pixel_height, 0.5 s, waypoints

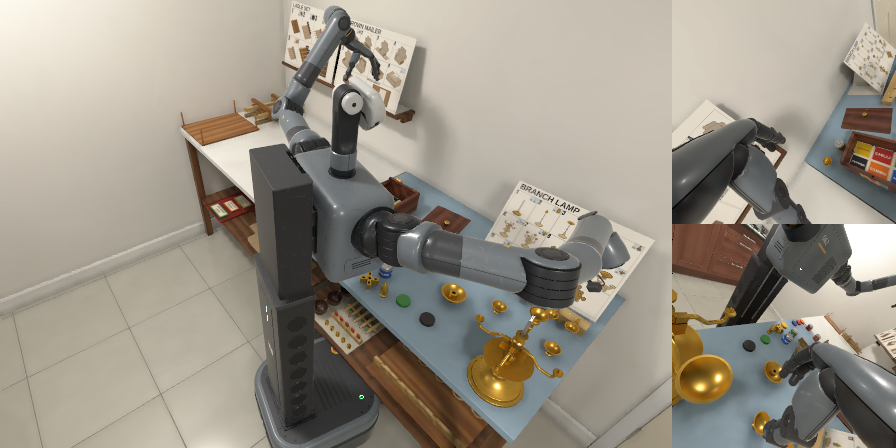R 565 773 699, -2 100 8, -88 -5 48, 59, tips 16 9 123, 27 85 124, 6 85 124, -13 40 67. L 119 471 1448, 1 100 0, -97 1 -24, 96, tips 17 13 122, 29 -106 123, 6 -107 125, -18 -107 121. Base. Camera 966, 3 63 77, 100 -5 0

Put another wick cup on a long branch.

R503294064491486498499t500500500i500500500m500500500r500500500 L360076496500500500500t500500500 B500500500
